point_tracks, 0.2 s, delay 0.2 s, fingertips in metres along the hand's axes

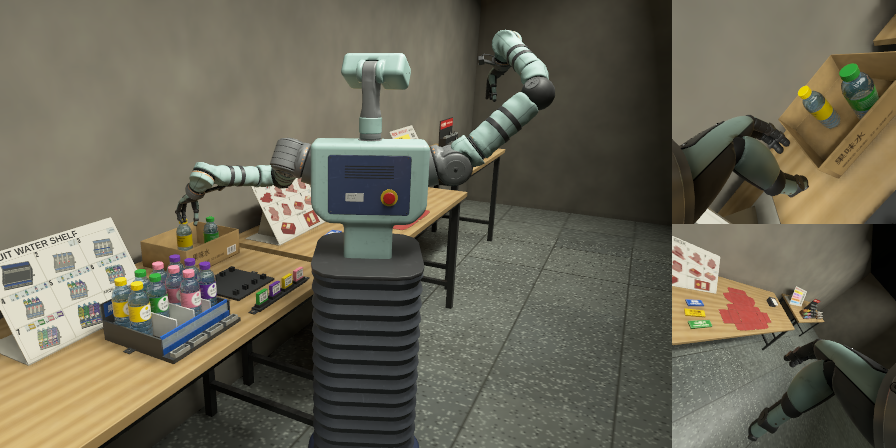R 532 -432 1872, 0 95 30, 7 -30 95, 81, tips 13 -10 103, 18 89 104, 3 90 105. L -504 -10 1878, -2 95 30, 83 18 -53, 44, tips 13 -11 105, 18 -68 105, 4 -67 106. Base. Camera 759, 0 -95 -30
0: (493.7, 60.2, 1.836)
1: (493.6, 98.0, 1.824)
2: (487.6, 95.6, 1.920)
3 thumb: (0.013, -0.010, 0.103)
4 index: (0.018, 0.089, 0.104)
5 middle: (0.003, 0.090, 0.105)
10: (186.2, 186.2, 1.843)
11: (194.8, 221.9, 1.861)
12: (182.0, 218.5, 1.895)
13 thumb: (0.013, -0.011, 0.105)
14 index: (0.018, -0.068, 0.105)
15 middle: (0.004, -0.067, 0.106)
base: (0.000, 0.000, 0.000)

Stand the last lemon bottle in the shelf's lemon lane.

0: (493.6, 60.3, 1.836)
1: (493.4, 98.0, 1.825)
2: (487.4, 95.7, 1.920)
10: (182.9, 182.4, 1.896)
11: (187.3, 217.9, 1.905)
12: (183.9, 213.1, 1.960)
15 middle: (0.004, -0.068, 0.105)
